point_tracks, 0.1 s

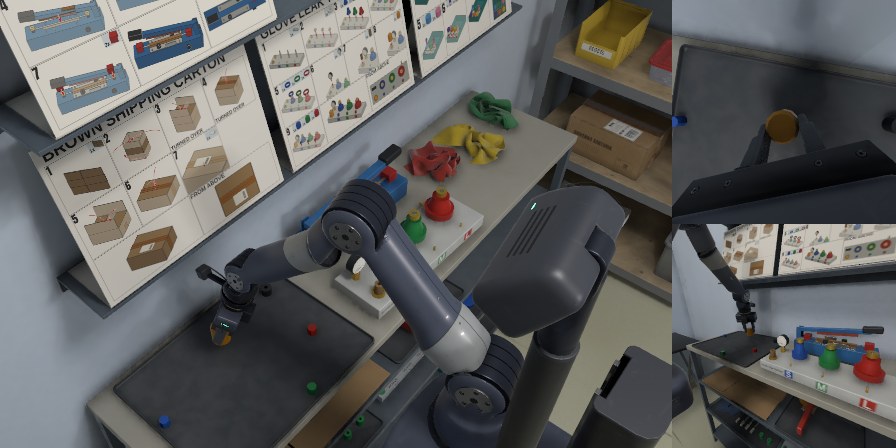R -245 227 1474, -34 61 71, 20 -69 69, 40. Base. Camera 2114, 0 -70 -71
0: (234.2, 298.6, 1.389)
1: (216.8, 339.7, 1.453)
2: (225.6, 317.5, 1.495)
base: (0.000, 0.000, 0.000)

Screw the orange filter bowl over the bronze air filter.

0: (258.5, 288.5, 1.397)
1: (241.9, 330.1, 1.461)
2: (245.7, 311.6, 1.496)
